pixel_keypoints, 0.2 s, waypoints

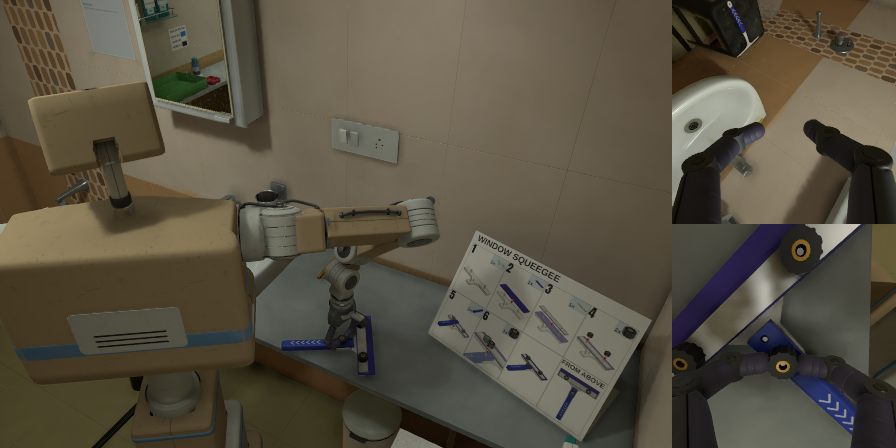R 16 320 1391, 0 82 57, -68 42 -60, 20, tips 0 -19 129, 0 17 130. L -715 -9 1430, -18 -6 98, -51 -85 -14, 35, tips 0 26 146, 0 -25 146. Base. Camera 1076, -1 -82 -57

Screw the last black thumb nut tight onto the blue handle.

R505627502509673496500677508t500519489i500471480 L230498500240483501249504500t500500500i500500500
